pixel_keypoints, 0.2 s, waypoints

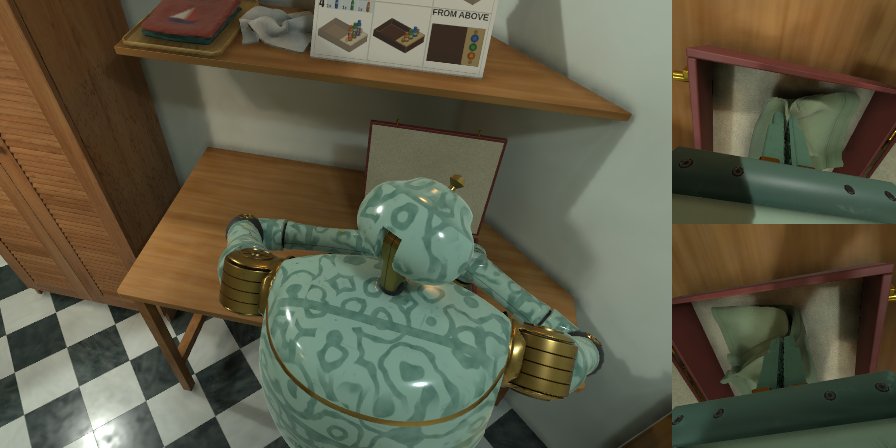R 322 181 1290, 4 43 90, -15 89 -42, 4. L 81 142 1320, 5 45 89, 22 -88 43, 4. Base. Camera 1184, 1 -66 -75

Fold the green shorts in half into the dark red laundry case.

R624584501615602499615610501 L527560499528579497526587500 B500500500
